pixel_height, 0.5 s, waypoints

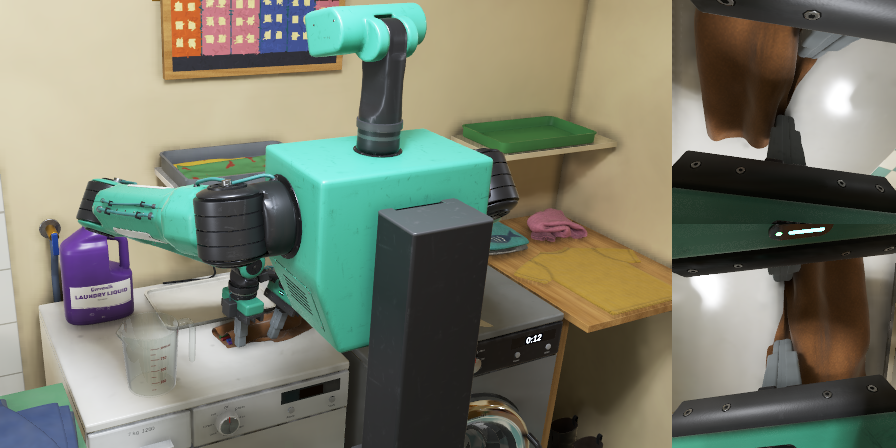R -103 975 1689, -32 94 -14, -65 -11 75, 0. L -177 973 1642, -5 100 -2, 62 2 -79, 0. Base. Camera 991, 2 38 93, 100 -5 0

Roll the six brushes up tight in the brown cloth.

R273333015500500500512 L239340018500500500501 B500500500
